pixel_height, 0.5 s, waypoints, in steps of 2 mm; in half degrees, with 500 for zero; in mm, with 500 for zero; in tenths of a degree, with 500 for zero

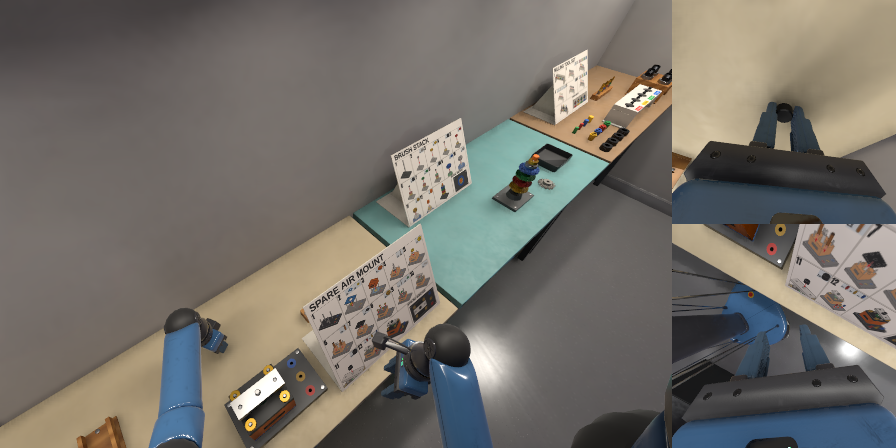R 121 752 208, -31 95 2, 20 5 98, 44. L -346 927 354, 6 99 15, -93 0 36, 23. Base. Camera 1765, 0 74 67, 100 0 0

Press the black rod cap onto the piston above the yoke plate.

R389380506 L216343428500501500477
